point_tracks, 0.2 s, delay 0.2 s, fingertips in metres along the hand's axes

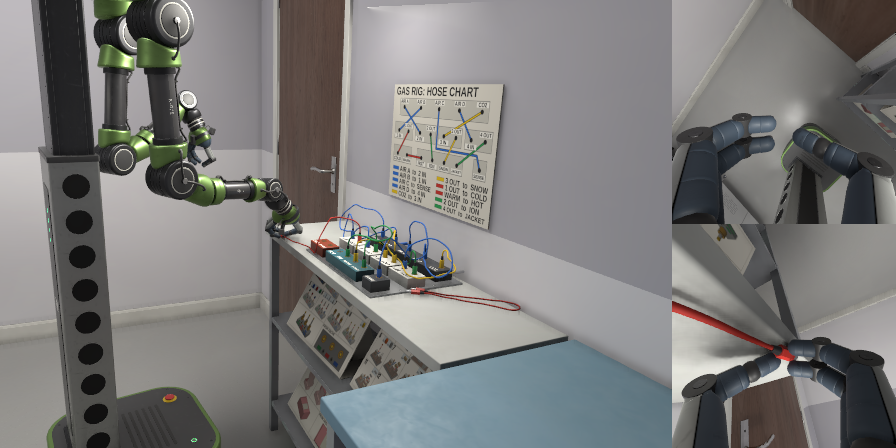R -185 39 1797, -19 60 78, -98 -15 -12, 6, tips 0 -12 129, 12 13 132, -12 10 130. L -506 -219 1948, -12 83 55, 86 37 -36, 16, tips 0 17 130, 12 -16 131, -12 -16 130. Base. Camera 1334, 3 -97 -24
0: (285.2, 212.7, 1.704)
1: (285.0, 234.8, 1.798)
2: (277.5, 233.7, 1.795)
3 thumb: (0.000, -0.012, 0.129)
4 index: (0.012, 0.013, 0.132)
5 middle: (-0.012, 0.010, 0.130)
10: (198.9, 134.9, 1.882)
11: (203.2, 166.0, 1.941)
12: (195.9, 162.8, 1.954)
13 thumb: (0.000, 0.017, 0.130)
14 index: (0.012, -0.016, 0.131)
15 middle: (-0.012, -0.016, 0.130)
base: (0.000, 0.000, 0.000)

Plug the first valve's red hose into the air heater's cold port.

0: (285.0, 213.4, 1.704)
1: (284.5, 235.5, 1.799)
2: (277.4, 234.4, 1.796)
3 thumb: (0.000, -0.011, 0.129)
4 index: (0.012, 0.011, 0.130)
5 middle: (-0.012, 0.008, 0.130)
13 thumb: (0.000, 0.018, 0.130)
15 middle: (-0.012, -0.015, 0.131)
